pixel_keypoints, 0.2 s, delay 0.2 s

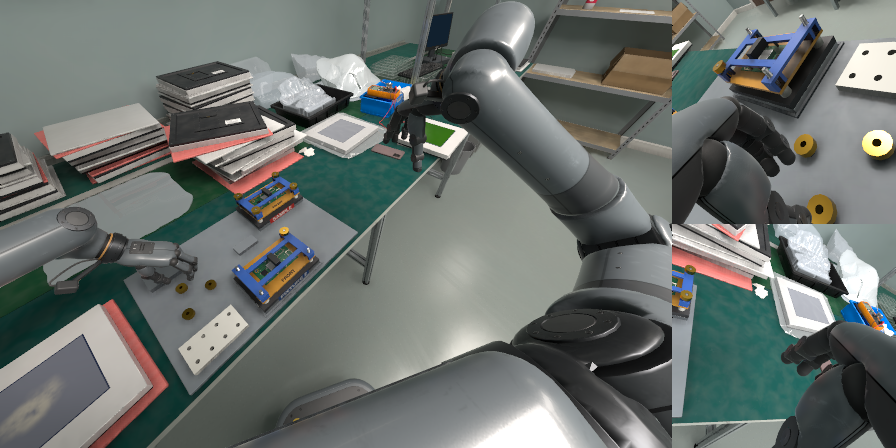R 147 -160 488, 0 66 75, -29 -72 63, 96, tips 17 -13 122, 29 106 123, 6 107 125, -18 107 121. L -410 136 579, 0 65 76, -94 26 -22, 38, tips 17 -19 124, 26 -74 125, 6 -74 125, -13 -40 67. Base. Camera 596, 0 -66 -75

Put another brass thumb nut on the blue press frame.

R581298501 L311550521328592518350582517t500500500i500500500r500500500 B500500500
